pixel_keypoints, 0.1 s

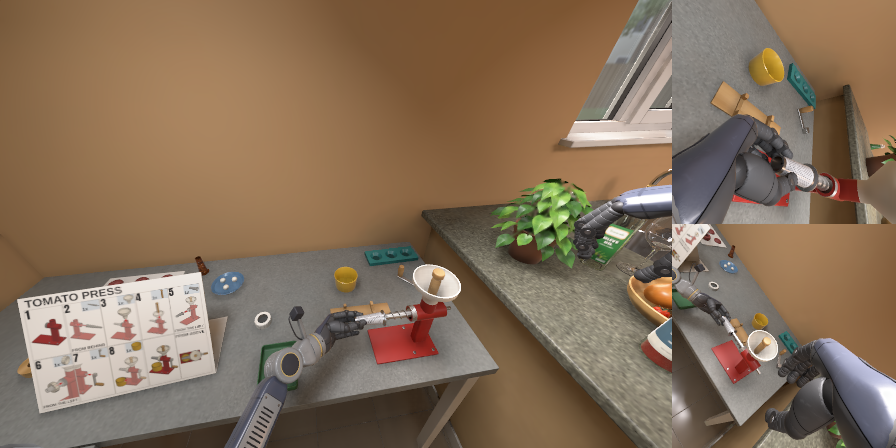R 399 52 320, 0 84 54, -56 -44 70, 42, tips 15 18 124, 21 76 125, 4 75 126, -12 76 122, -28 78 109. L 69 272 633, 98 -10 16, 16 4 -99, 16, tips 15 -33 124, 21 -64 125, 4 -65 126, -13 -60 122, -28 -61 110. Base. Camera 723, 0 -84 -54

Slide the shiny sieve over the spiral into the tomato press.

R845435502806571507749537497t500500500i500501500m500500500r500499500l500500500 L492651507535642519532636496t502480493i499513496m501508497r500500500l500499500 B500500500
